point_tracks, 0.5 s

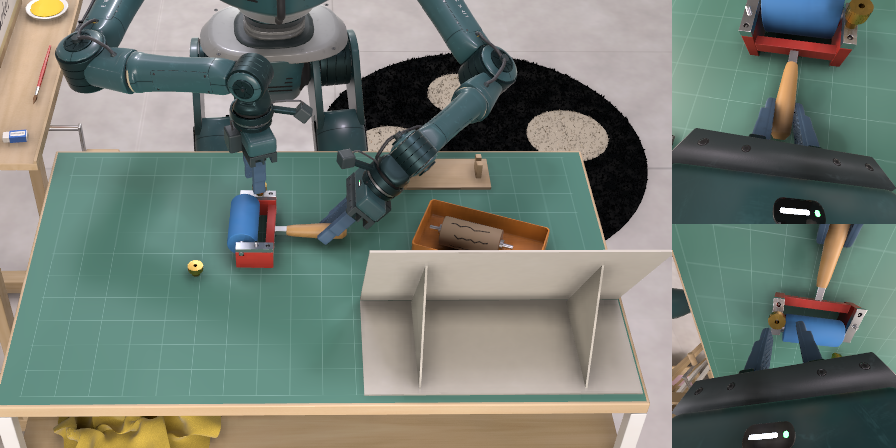R -137 -77 1897, -1 73 68, 36 64 -68, 34. L -17 11 1908, -69 61 39, -1 -55 84, 25. Base. Camera 1344, 2 -72 -69
0: (251.4, 121.2, 1.815)
1: (249.2, 167.8, 1.915)
2: (258.9, 187.2, 1.879)
10: (374.8, 185.9, 1.861)
11: (325.2, 222.3, 1.927)
12: (325.2, 236.9, 1.889)
base: (0.000, 0.000, 0.000)

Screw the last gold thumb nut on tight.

0: (209.6, 158.9, 1.744)
1: (205.4, 205.1, 1.844)
2: (222.3, 225.2, 1.810)
10: (374.7, 185.9, 1.861)
11: (325.0, 226.4, 1.916)
12: (325.1, 233.0, 1.899)
